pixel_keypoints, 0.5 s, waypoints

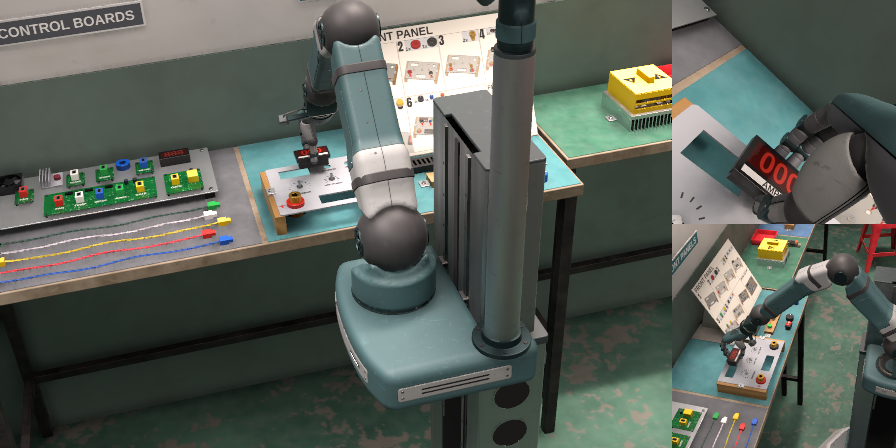R -55 -159 2065, 6 83 56, -22 -53 82, 36, tips 15 21 124, 21 72 125, 4 72 125. Base. Camera 1117, -6 -83 -56

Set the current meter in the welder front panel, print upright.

R470319500477398503473385497t501520495i499487497m500492498 B536500500
